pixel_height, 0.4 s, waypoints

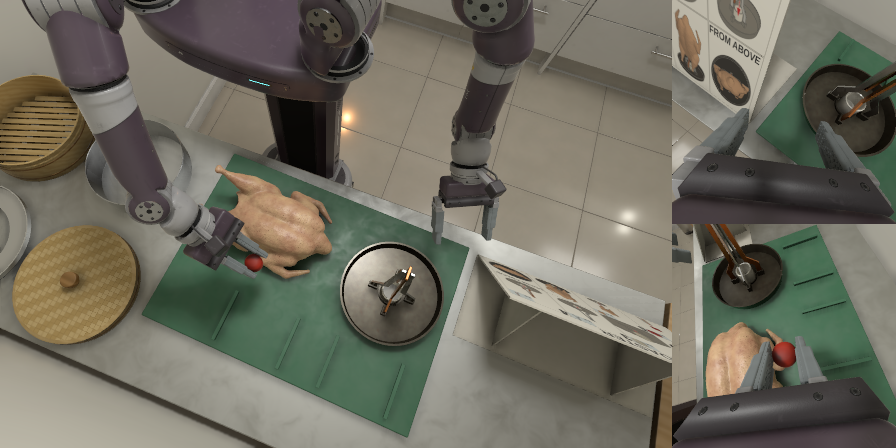R -138 747 182, 59 77 -26, -46 5 -89, 32. L 276 787 253, 6 71 -70, -100 0 -9, 94. Base. Camera 891, 2 94 33, 100 -2 0

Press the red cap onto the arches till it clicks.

R334258202497494502490 L461234104 B500500500
